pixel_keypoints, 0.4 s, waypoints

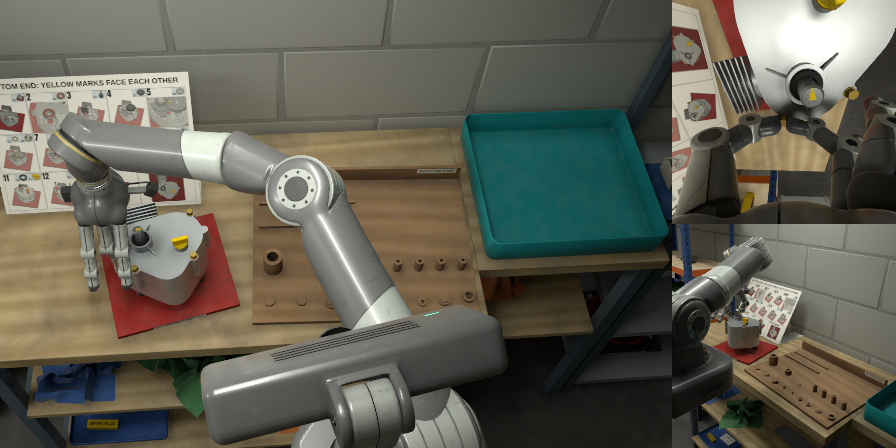R -425 19 1490, -5 54 84, 7 84 -54, 5, tips 0 -16 158, 30 108 169, 0 12 160, -30 108 170. Base. Camera 1441, 4 -54 -84

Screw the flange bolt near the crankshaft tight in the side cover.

R267463505281510503279522506t500514491i500490506m500478486r500493504 B500500500
